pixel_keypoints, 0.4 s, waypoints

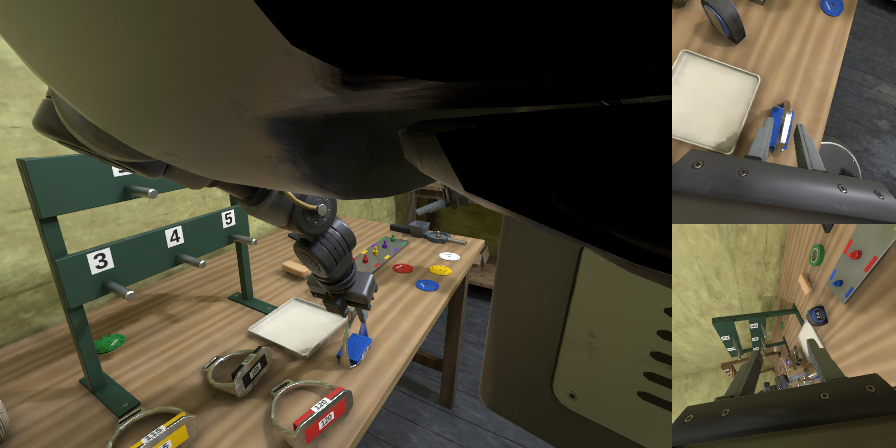R 209 -63 872, -92 38 6, 36 80 47, 62. L 34 172 660, 24 67 70, 89 13 -43, 30. Base. Camera 1229, -2 -95 -32

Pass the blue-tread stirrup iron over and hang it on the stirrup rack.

R608456498562462476565496498 L503582507522635516513631496
